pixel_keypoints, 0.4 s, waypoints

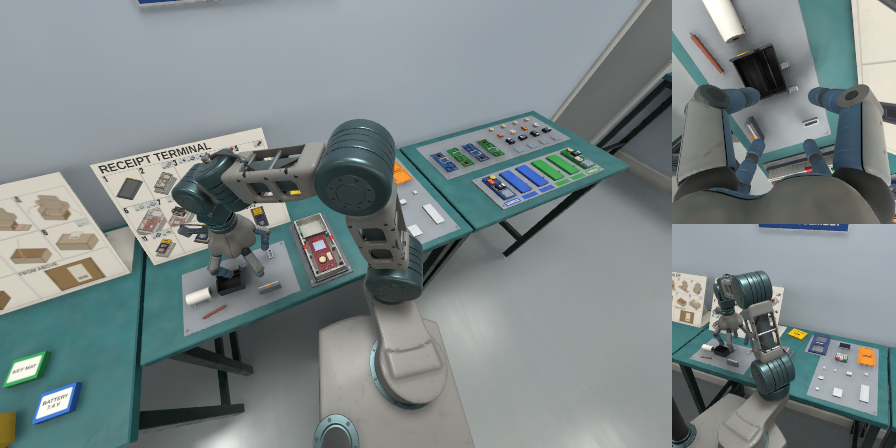R -238 94 629, 0 59 80, 69 -58 43, 90, tips 0 -54 157, 55 0 158, 0 55 158, -55 0 158. Base. Camera 637, 0 -59 -81

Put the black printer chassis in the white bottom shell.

R380526471382575491414550462t500512500i487500500m500487500r513500500 B500500500
